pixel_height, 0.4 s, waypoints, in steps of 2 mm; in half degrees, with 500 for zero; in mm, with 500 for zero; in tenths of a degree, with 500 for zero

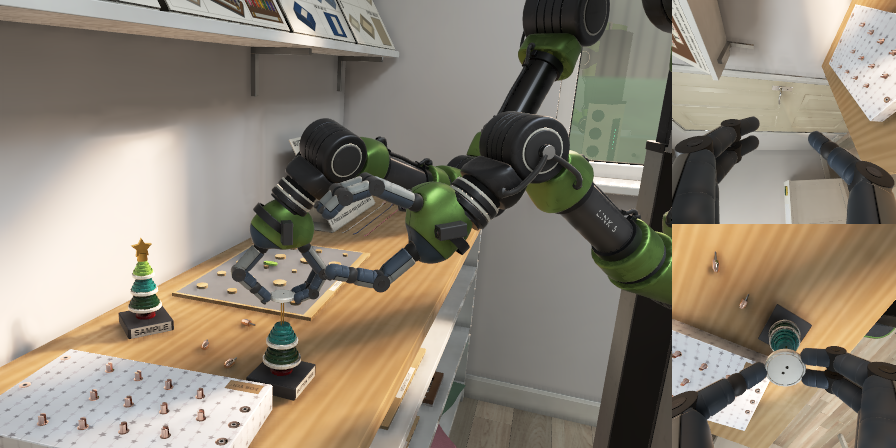R -68 332 768, 0 100 0, 97 0 26, 31, tips 0 -25 129, 12 24 130, -12 23 130. L 6 173 569, -96 13 -26, 13 99 3, 53, tips 0 35 145, 12 -35 146, -12 -35 146. Base. Camera 1265, 1 26 96, 100 -4 0

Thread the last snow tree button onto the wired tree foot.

R281307462500501500486t500507496i500494498m500494498 L335238546501501499501t500500500i500500500m500500500 B499500501
